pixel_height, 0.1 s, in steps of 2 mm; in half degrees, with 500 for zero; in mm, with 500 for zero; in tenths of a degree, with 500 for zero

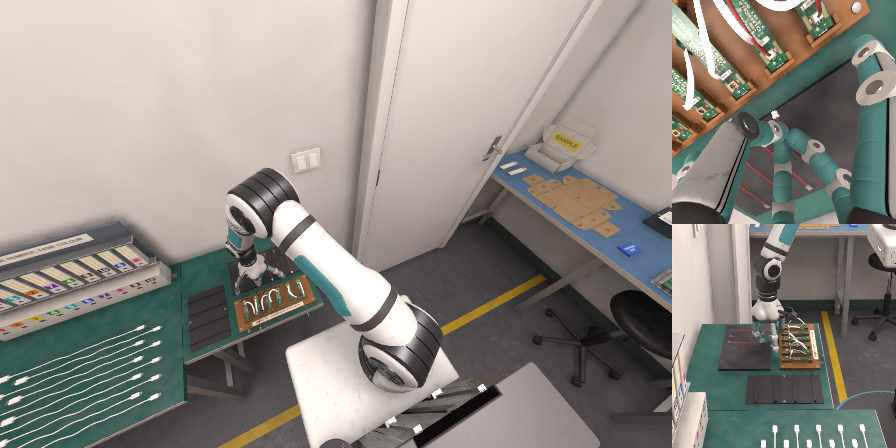R -313 886 436, -1 100 2, -40 -2 92, 1, tips 0 -7 143, 90 -29 145, 7 7 144, -7 7 144, -93 -30 144. Base. Camera 1731, 0 77 63, 100 0 0

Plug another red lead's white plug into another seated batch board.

R258277422500500500499t500500500i499500501m497498499r503498499l503501501 B500500500
